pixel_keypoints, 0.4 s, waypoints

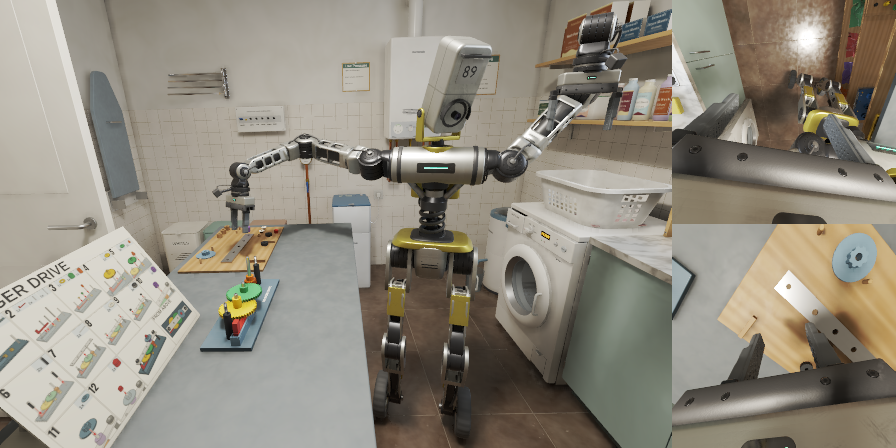R -354 16 1196, -6 98 19, -79 -17 59, 54. L 598 -243 802, 3 95 31, -95 -7 30, 110. Base. Camera 507, -3 -95 -32

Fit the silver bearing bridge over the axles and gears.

R398464563410507585393507558 L750273500 B500500500
